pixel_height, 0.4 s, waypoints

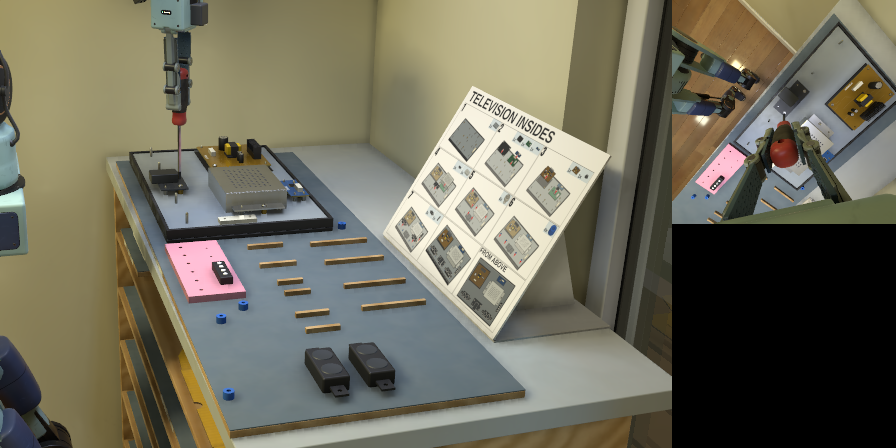R -260 427 1760, 0 100 0, 25 0 97, 30. Base. Camera 644, 1 35 94, 100 -4 0

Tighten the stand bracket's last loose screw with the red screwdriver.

R177096214501465500487 B500500500
